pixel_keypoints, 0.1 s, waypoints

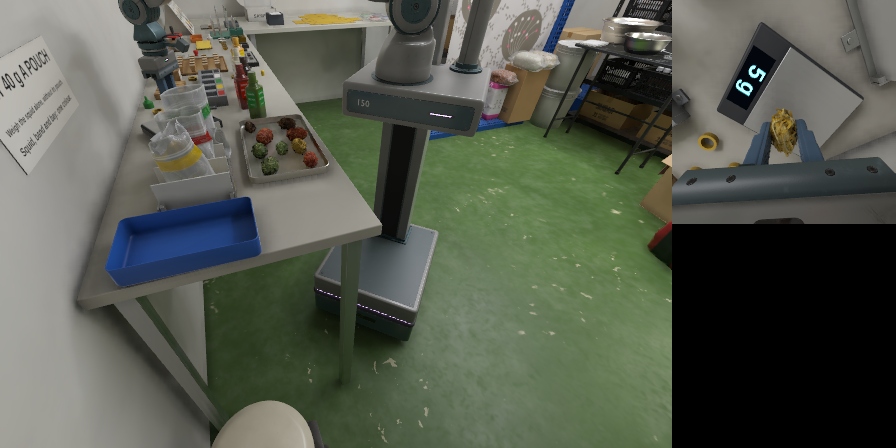R -486 -368 904, 0 75 66, -7 66 -75, 29. Base. Camera 1236, 0 -75 -66

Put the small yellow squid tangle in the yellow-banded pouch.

R313224430334294434327301439 B500500500
